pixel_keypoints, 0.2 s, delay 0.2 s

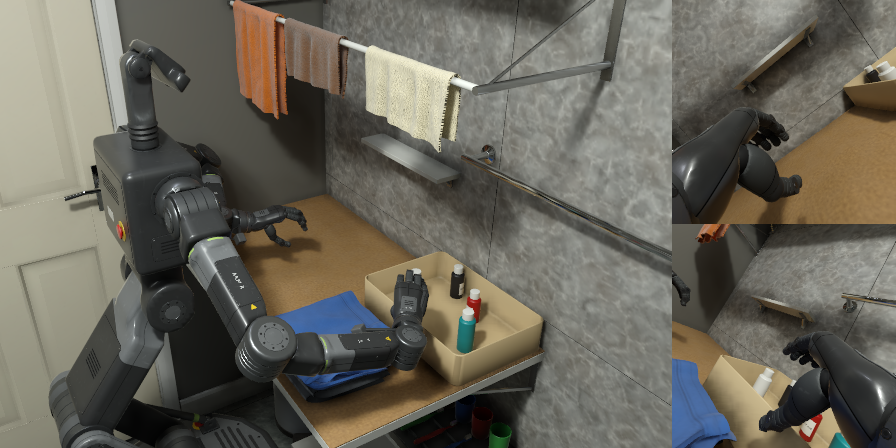R 153 179 1532, 5 16 99, 15 -98 15, 90, tips 15 -6 124, 21 100 126, 4 99 126, -13 99 122, -27 96 106. L -116 31 1838, 63 54 56, -68 73 7, 50, tips 15 -14 124, 21 -79 125, 4 -80 125, -13 -80 122, -27 -82 109. Base. Camera 1806, -1 -89 -46

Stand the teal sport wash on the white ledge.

R565600491558637494575567489t500500500i500500500m500501500r500500500l499503498 L430480500449530500468499500t501501500i500499500m500500500l500500500 B500500500
